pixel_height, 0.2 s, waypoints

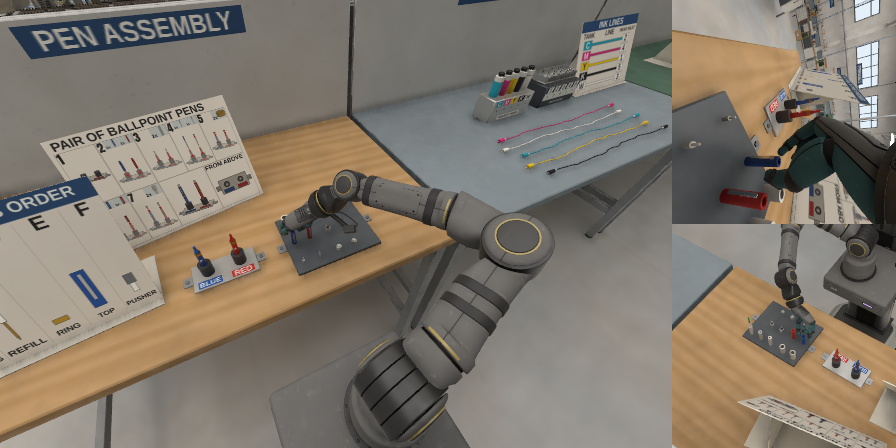R -110 552 476, -28 88 38, -90 -10 -43, 13, tips 13 21 105, 13 57 105, 5 36 62. Base. Camera 614, 0 74 67, 100 0 0

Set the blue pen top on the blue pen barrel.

R292231058500500500499t500500500i500500500m500500500 B500500500
